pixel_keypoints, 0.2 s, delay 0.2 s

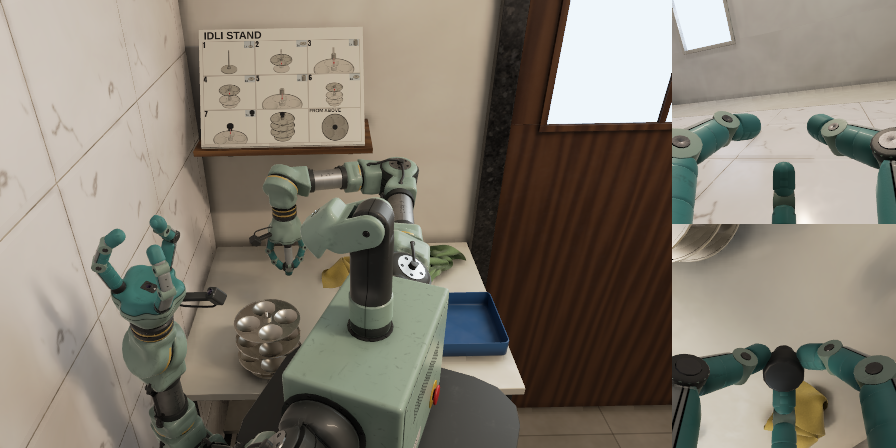R -123 108 1392, 1 86 51, -17 -50 85, 23, tips 0 -19 145, 17 10 145, -17 10 145. L -234 19 660, 17 -71 -68, 34 -61 72, 40, tips 0 28 146, 24 -14 147, -24 -14 146. Base. Camera 959, -2 -86 -51

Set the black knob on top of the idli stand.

R440505444445571451441563441t500521489i473483481m527484482 L314612500323498502292548497t500500501i500500500m500500500 B500500500
